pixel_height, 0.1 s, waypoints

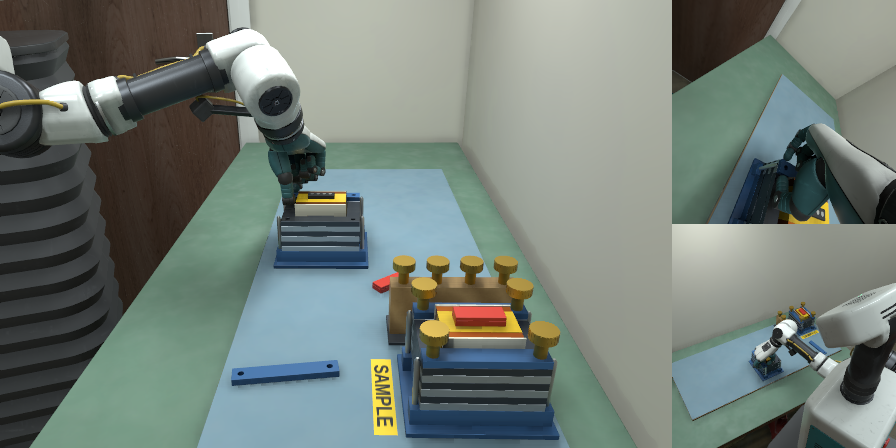R -70 317 790, 9 100 -4, 17 2 99, 12, tips 14 27 108, 18 64 109, 6 45 63, -10 43 56, -22 42 51. Base. Camera 398, -1 41 91, 100 1 0

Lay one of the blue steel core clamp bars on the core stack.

R293200081500499500502t501500499i500503499m500500504r500500502l501499501 B500501500
